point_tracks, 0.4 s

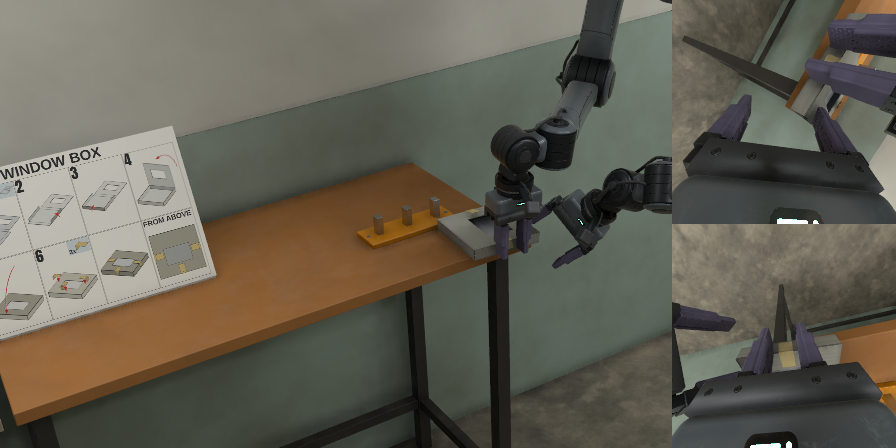R 331 45 1825, 7 86 51, -92 25 -30, 34. L 402 34 1872, -57 45 68, -62 -78 0, 87. Base. Camera 1709, -9 -89 -45
0: (512.9, 191.0, 1.764)
1: (523.6, 243.1, 1.834)
2: (498.5, 250.4, 1.817)
10: (589.9, 212.0, 1.790)
11: (526.0, 219.1, 1.872)
12: (560.4, 262.3, 1.872)
base: (0.000, 0.000, 0.000)

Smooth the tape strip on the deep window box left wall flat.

0: (513.1, 191.0, 1.764)
1: (523.8, 243.1, 1.834)
2: (498.7, 250.5, 1.817)
10: (590.3, 213.2, 1.791)
11: (526.9, 221.5, 1.874)
12: (561.7, 263.9, 1.873)
